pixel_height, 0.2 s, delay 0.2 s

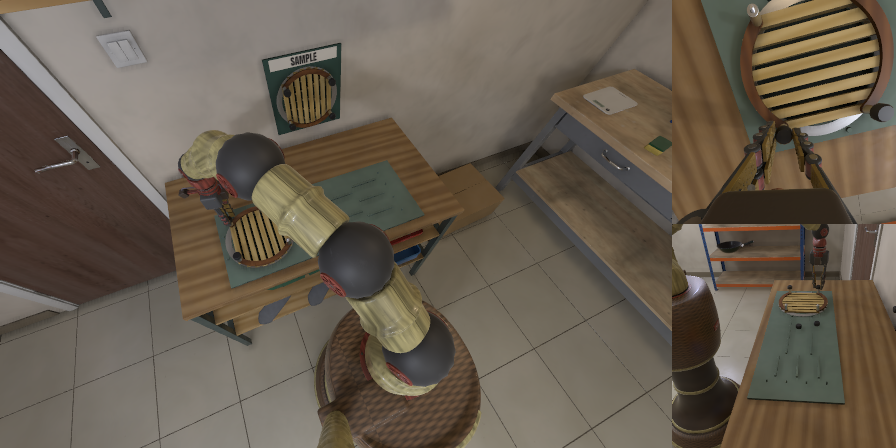R -396 861 533, -1 100 0, 19 0 -98, 27. Camera 938, 0 86 51, 100 -1 0

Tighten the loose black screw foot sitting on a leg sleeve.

R226217076500546500494
